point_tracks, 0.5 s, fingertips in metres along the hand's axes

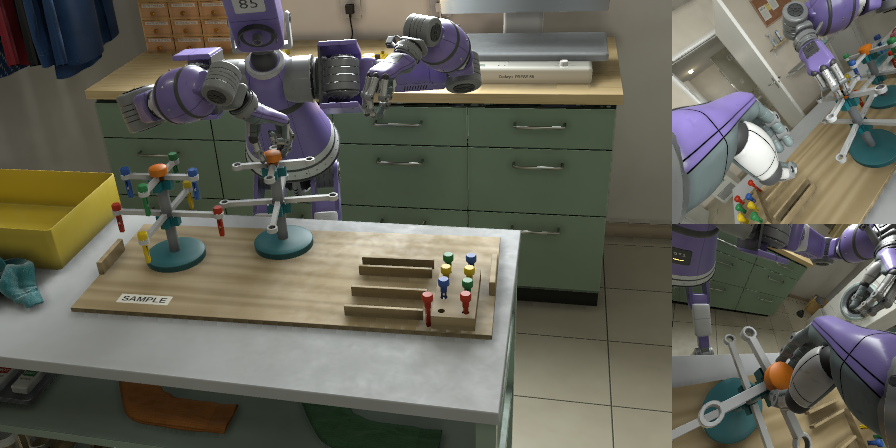R -143 -155 1743, 8 88 48, 79 -34 50, 32, tips 15 24 124, 24 71 125, 6 71 125, -10 40 63. L 89 -252 1755, -17 97 20, 62 -5 78, 21, tips 15 -29 124, 23 -64 125, 6 -64 126, -10 -40 66. Base. Camera 934, -9 -87 -48
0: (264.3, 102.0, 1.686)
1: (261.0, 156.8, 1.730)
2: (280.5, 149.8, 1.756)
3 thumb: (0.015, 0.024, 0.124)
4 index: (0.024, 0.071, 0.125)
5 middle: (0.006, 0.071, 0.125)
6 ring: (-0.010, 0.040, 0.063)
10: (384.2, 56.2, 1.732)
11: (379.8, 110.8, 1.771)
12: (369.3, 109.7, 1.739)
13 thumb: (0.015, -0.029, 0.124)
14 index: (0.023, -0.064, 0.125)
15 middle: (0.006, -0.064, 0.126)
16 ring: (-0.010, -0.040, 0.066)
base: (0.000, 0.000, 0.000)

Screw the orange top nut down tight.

0: (264.6, 101.9, 1.687)
1: (263.8, 152.2, 1.752)
2: (278.7, 154.0, 1.736)
3 thumb: (0.018, 0.039, 0.120)
4 index: (0.023, 0.063, 0.124)
5 middle: (0.006, 0.063, 0.123)
6 ring: (-0.010, 0.041, 0.058)
10: (384.3, 56.1, 1.732)
11: (380.0, 110.7, 1.771)
12: (369.4, 109.5, 1.739)
14 index: (0.023, -0.064, 0.126)
